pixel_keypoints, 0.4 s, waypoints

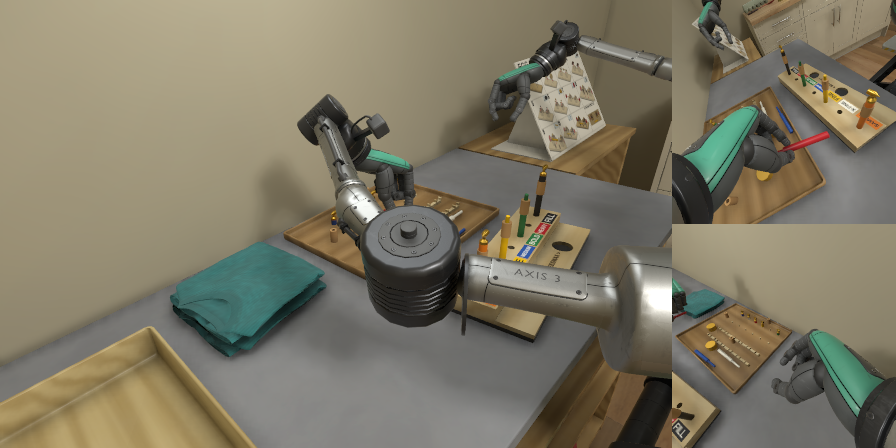R 401 -258 1030, -20 98 -5, -89 -16 43, 13, tips 15 27 124, 16 67 125, 6 43 74, -10 40 66, -21 39 60. L 117 -16 767, 25 93 25, -77 35 -54, 1, tips 15 -35 125, 16 -56 126, 6 -44 67, -10 -42 59, -21 -40 54. Base. Camera 489, -7 -87 -48

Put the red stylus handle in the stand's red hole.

R675266501674338501659337501t500500500i500499500m500500500r500500499l500500500 L600352476600453503605449499t501493498i501507498m500501500r500500500l500500500 B500500500
